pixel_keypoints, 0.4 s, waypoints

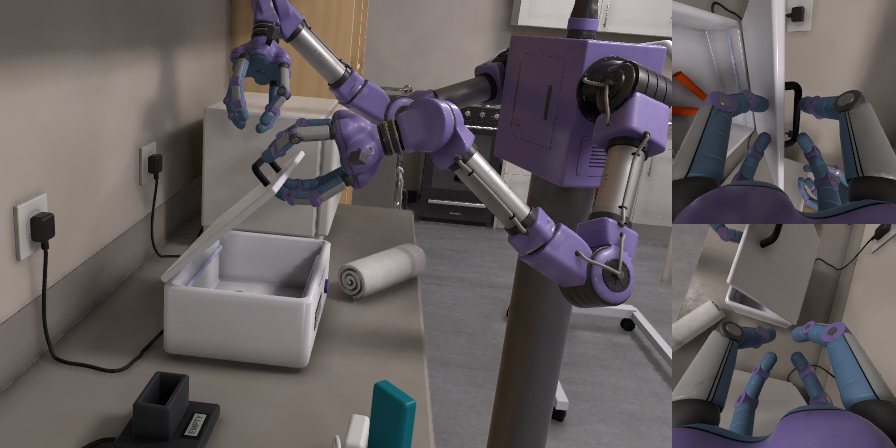R -171 -216 1377, -11 96 -28, -88 4 48, 39, tips 0 -29 179, 29 0 178, 0 29 178, -29 0 178. L -95 -94 1149, -95 26 15, -26 -46 -85, 66, tips 0 43 179, 43 0 179, 1 -43 179, -43 0 179. Camera 546, 8 -96 -29

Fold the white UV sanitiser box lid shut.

R424265500429340499404345501t500499499i500500500m500500500r500500500 L543462517471468519483500514t500500500i500500500m499501499r500500500
